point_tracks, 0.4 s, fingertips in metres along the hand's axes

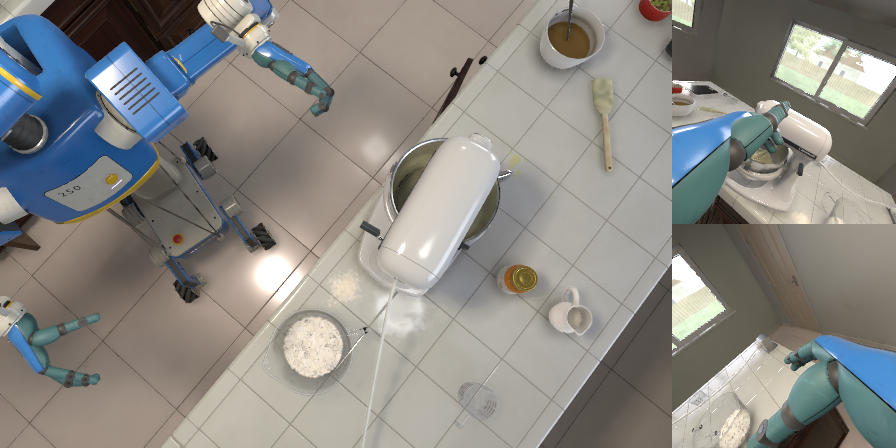R -457 234 877, 92 3 39, -5 100 5, 96, tips 15 -12 123, 21 106 124, 4 106 125. L -72 -192 851, 7 96 27, -100 8 -2, 0, tips 64 -96 79, 23 -81 105, 5 -85 111. Base. Camera 1229, 0 -16 -99
0: (15.3, 353.5, 0.829)
1: (92.1, 317.5, 0.874)
2: (90.7, 378.4, 0.880)
3 thumb: (0.015, -0.012, 0.123)
4 index: (0.021, 0.106, 0.124)
5 middle: (0.004, 0.106, 0.125)
10: (288.6, 47.2, 0.818)
11: (289.7, 117.7, 0.851)
12: (300.7, 116.8, 0.851)
13 thumb: (0.064, -0.096, 0.079)
14 index: (0.023, -0.081, 0.105)
15 middle: (0.005, -0.085, 0.111)
base: (0.000, 0.000, 0.000)

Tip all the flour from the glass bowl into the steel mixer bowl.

0: (15.5, 353.5, 0.830)
1: (92.2, 317.5, 0.874)
2: (90.8, 378.4, 0.880)
10: (310.7, 83.1, 0.864)
11: (298.6, 147.8, 0.884)
12: (309.2, 149.0, 0.885)
13 thumb: (0.065, -0.096, 0.079)
14 index: (0.023, -0.081, 0.106)
